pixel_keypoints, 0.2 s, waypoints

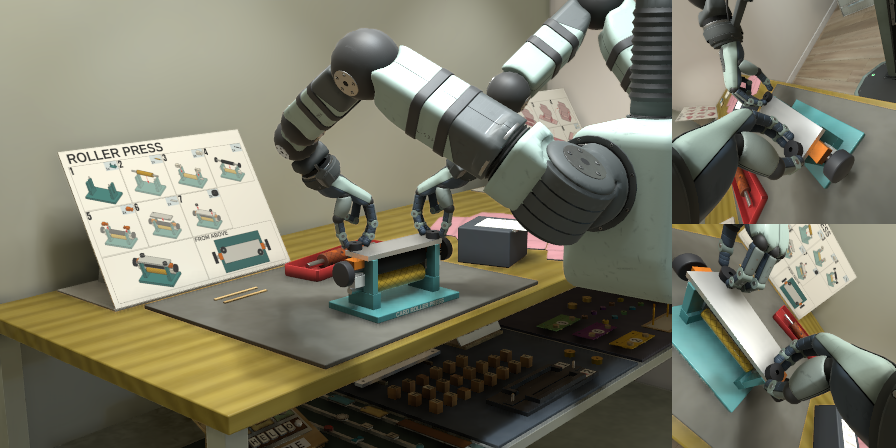R 169 9 1615, 2 98 22, -76 -13 63, 23, tips 12 22 104, 20 58 105, 5 58 106, -9 36 47. L 31 27 1545, 2 98 21, -86 12 -50, 23, tips 13 -21 104, 20 -57 105, 5 -57 105, -8 -36 47. Base. Camera 493, -2 -98 -22

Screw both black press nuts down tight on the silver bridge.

R596404501610507506582505495t500497500i500503500m501502499r500500501 L516416500510527494525518506t500503500i500497500m500498500r500500500 B500500500
